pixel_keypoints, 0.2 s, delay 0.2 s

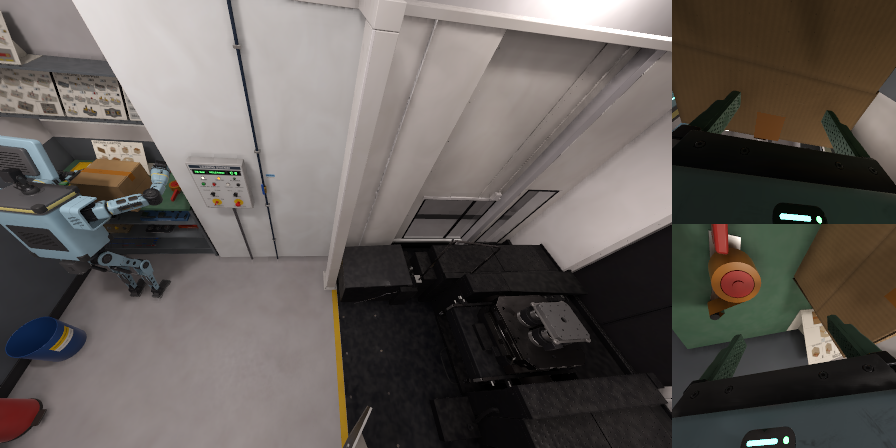R -1494 -430 1912, -61 14 78, -74 25 -62, 110. L -2065 -384 1860, 100 7 5, 2 -78 63, 110. Base. Camera 2476, 11 -62 -78

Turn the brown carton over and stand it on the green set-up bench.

R323413490327415485310420477 L237428500 B500500500
